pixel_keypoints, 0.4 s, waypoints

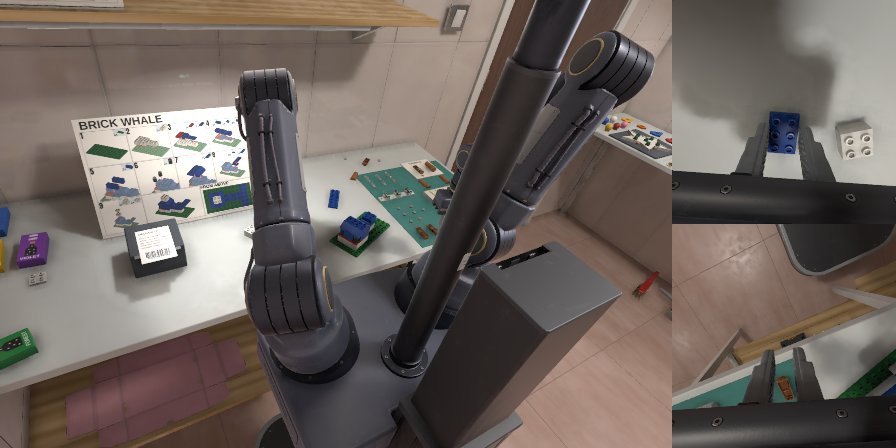R 293 18 1033, -13 76 63, -98 0 -21, 17. L -175 -17 1122, -13 77 63, -72 36 -59, 29. Base. Camera 1551, 13 -76 -63

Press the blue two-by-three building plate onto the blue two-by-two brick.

R623454500 L440445509 B500500500
